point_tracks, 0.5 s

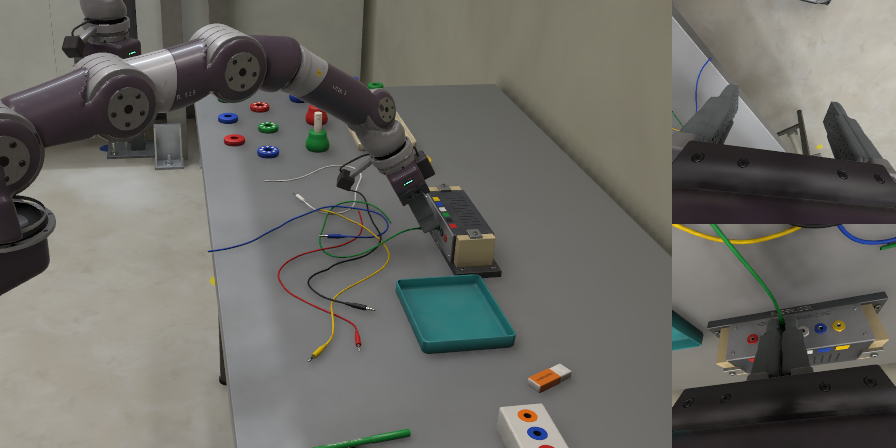R 151 -5 1495, 44 75 48, -18 -45 87, 7. L -352 -174 1435, -4 89 46, -86 -26 44, 94. Camera 727, 3 -89 -46
0: (396.5, 162.8, 1.437)
1: (428.7, 223.7, 1.483)
2: (424.4, 216.4, 1.506)
10: (106.3, 38.3, 1.380)
11: (85.6, 105.5, 1.460)
12: (140.0, 120.3, 1.410)

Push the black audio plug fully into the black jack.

0: (391.1, 152.9, 1.421)
1: (425.1, 217.0, 1.460)
2: (418.9, 205.6, 1.496)
10: (106.1, 38.4, 1.380)
11: (85.6, 105.5, 1.460)
12: (139.9, 120.4, 1.410)
